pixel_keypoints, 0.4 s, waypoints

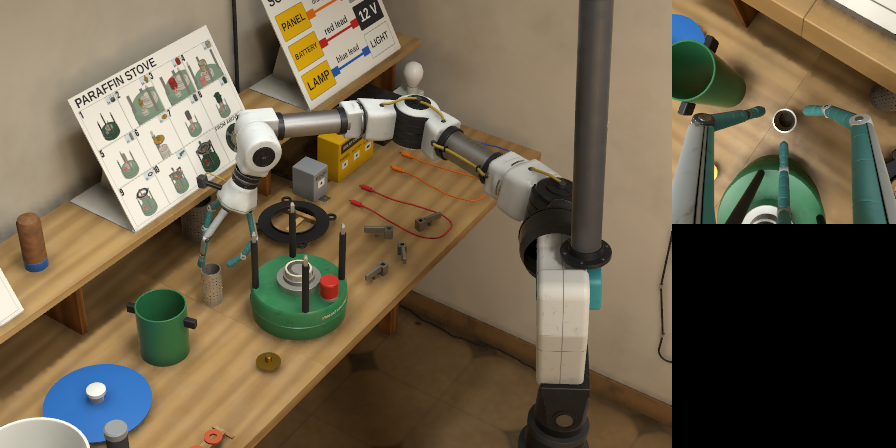R -267 70 2275, -39 78 50, 46 -31 83, 66, tips 0 -39 200, 35 20 199, -34 20 200. Base. Camera 1534, 2 -80 -59

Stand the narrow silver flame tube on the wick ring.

R394489503363563502385543503t500500500i499500500m500500500 B500500500
